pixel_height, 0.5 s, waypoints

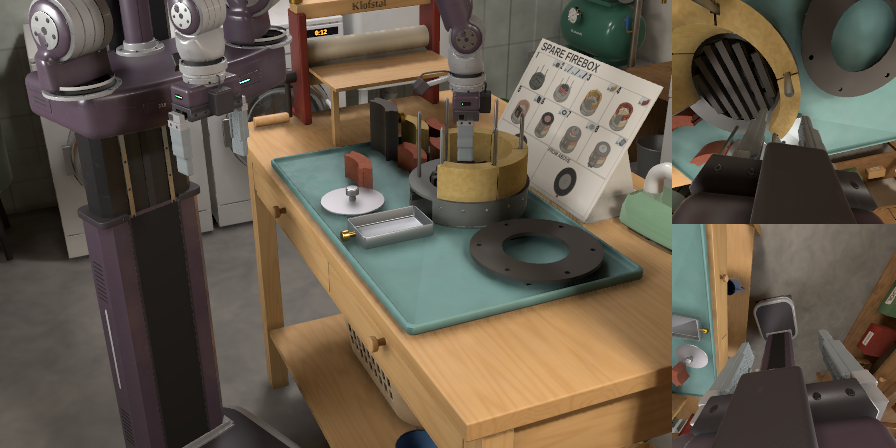R -210 489 1232, 0 100 0, -72 0 -69, 94. L 225 624 1557, 1 100 -1, -15 -1 -99, 46. Base. Camera 792, -2 45 90, 100 4 0

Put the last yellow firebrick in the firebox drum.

R212155303500500500500 L453102231501449501500 B500500500
